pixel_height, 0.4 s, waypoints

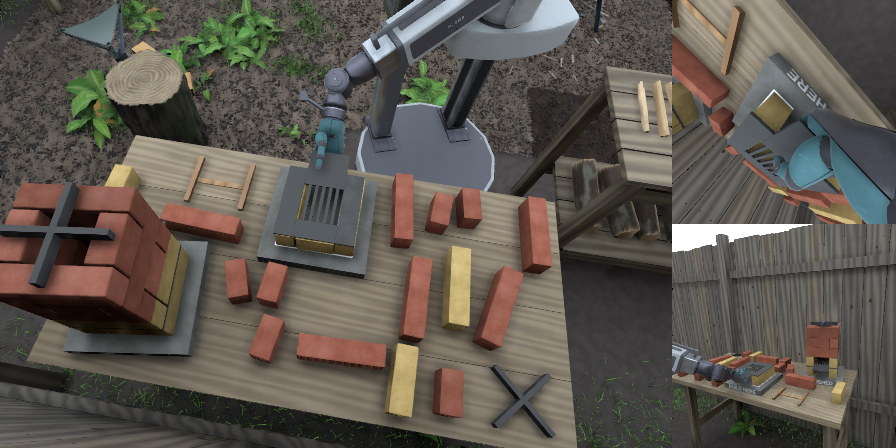R -7 866 587, -12 -17 -98, -9 98 -16, 21, tips 17 43 119, 20 79 123, 4 78 124, -13 76 120, -28 72 108. Base. Camera 990, 4 90 44, 100 -4 0

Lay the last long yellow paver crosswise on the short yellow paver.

R318169105500500499512t498483504i501493499m500496499r500496499l501502500 B500500500
